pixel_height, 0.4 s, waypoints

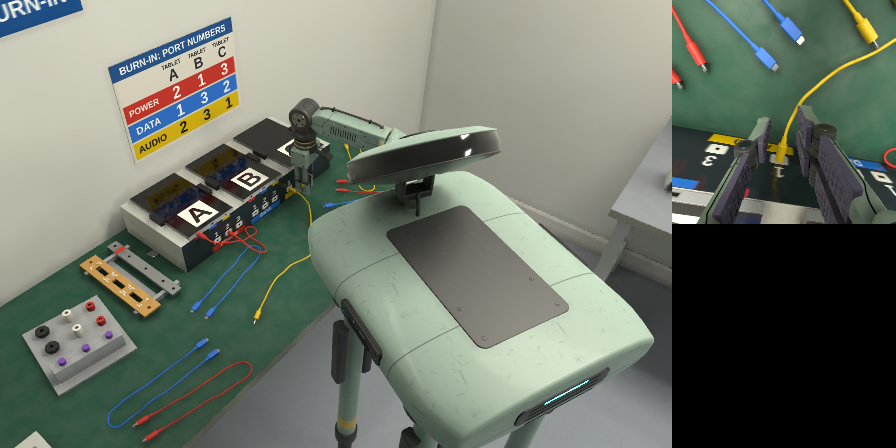R -76 1045 1323, -1 100 1, -45 0 -89, 27. Base. Camera 1125, 1 67 74, 100 -1 0

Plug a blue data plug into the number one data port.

R331192079499424501500 B500500500
